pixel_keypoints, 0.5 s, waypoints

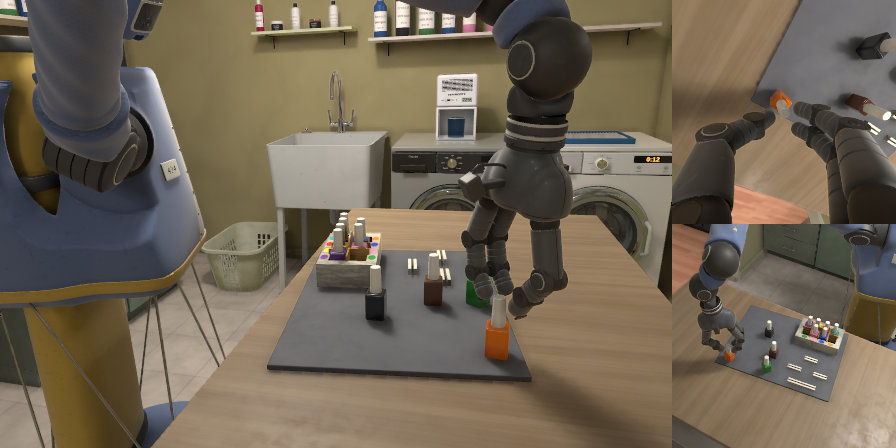R 204 80 596, -1 91 41, -35 -39 86, 22, tips 0 -23 177, 15 21 178, -15 21 178. Base. Camera 348, -3 -96 -29

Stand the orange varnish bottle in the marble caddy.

R684466504678617507659593500t500500500i500500500m500500500
